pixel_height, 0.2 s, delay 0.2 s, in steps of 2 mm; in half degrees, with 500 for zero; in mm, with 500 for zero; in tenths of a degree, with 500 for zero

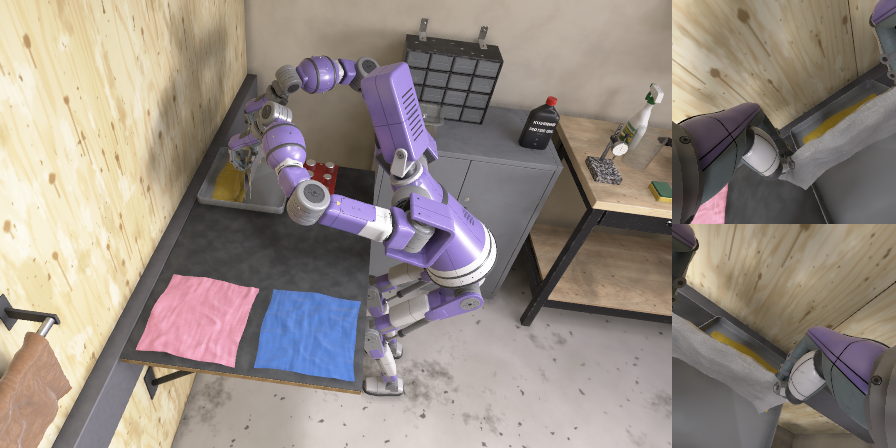R -193 903 1391, 0 100 0, -100 0 8, 0, tips 15 33 123, 20 47 124, 5 49 124, -12 47 121. L -209 904 1200, 0 100 0, 100 0 -9, 0, tips 15 -32 124, 20 -45 124, 5 -44 124, -12 -47 121. Base. Camera 1980, 6 69 72, 100 -9 0

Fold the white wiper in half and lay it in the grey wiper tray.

R253128538500500501499t501510497i500492496m500498499r500500500 L240161538500500501500t501488497i500507497m500501499r500500500 B500500500
